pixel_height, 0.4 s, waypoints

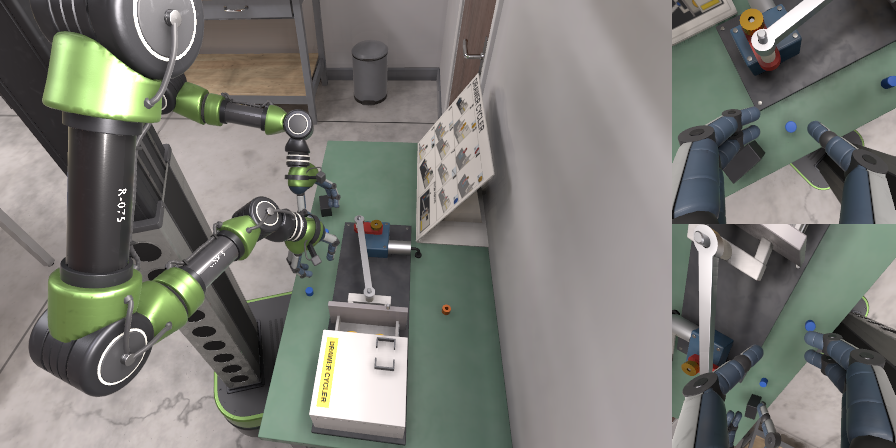R -105 782 544, 13 99 5, -88 14 -45, 45, tips 0 -32 145, 12 30 147, -12 30 147. L -95 814 734, 41 88 -25, -64 8 -76, 52, tips 0 35 145, 12 -34 146, -12 -34 147. Base. Camera 901, -6 76 64, 100 8 0

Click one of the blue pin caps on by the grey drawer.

R303275080510484498500t500500500i500500500m500500500 L315216064502506502499t500500500i500500500m500500500 B500500500
